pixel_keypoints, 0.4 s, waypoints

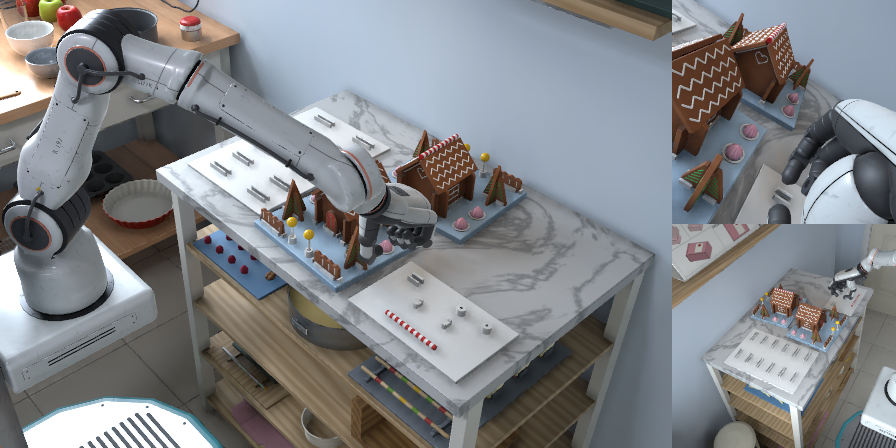R 94 49 1478, -4 73 68, 73 -44 52, 12, tips 24 42 155, 25 89 156, 9 62 106, -14 57 93, -30 55 84. Base. Camera 1031, 1 -79 -61

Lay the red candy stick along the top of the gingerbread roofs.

R570506479557582482567572480t500502499i500497499m500500497r500500499l500501499 B500500500
